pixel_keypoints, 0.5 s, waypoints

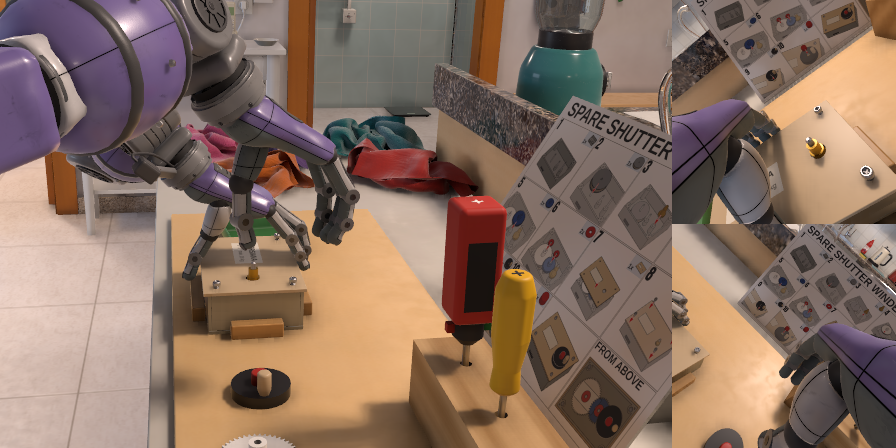R -47 6 772, -3 94 33, 89 -12 43, 61, tips 15 9 124, 21 84 125, 4 85 125, -12 85 122. L -105 56 998, 7 93 35, -98 13 -15, 96, tips 15 27 114, 21 -112 121, 4 -112 122, -13 -111 119. Base. Camera 445, 3 -94 -33

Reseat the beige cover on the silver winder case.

Ri500500500m500500500r500500500 L404427500t500499501i500503502m500508503r500501501 B500500500
